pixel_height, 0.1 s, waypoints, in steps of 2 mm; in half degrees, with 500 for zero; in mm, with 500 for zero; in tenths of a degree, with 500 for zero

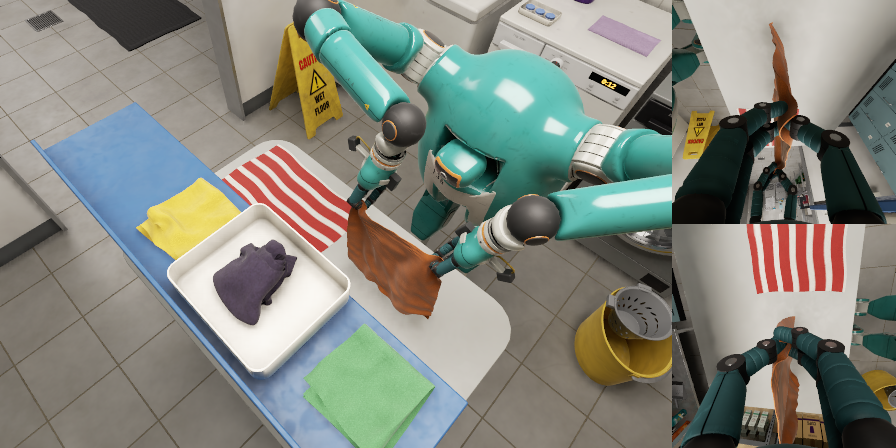R 68 713 525, -24 97 4, 68 14 72, 0, tips 0 -5 145, 12 -3 143, -12 6 148. L 213 719 384, -37 91 17, -65 -13 -75, 0, tips 0 4 145, 12 -4 146, -12 -1 147. Base. Camera 1809, 2 83 55, 100 -2 0

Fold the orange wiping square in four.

R360201547501498500501t500530479i500483489m500471483 L438262546499499499500t500469478i500526485m500525484 B500500500
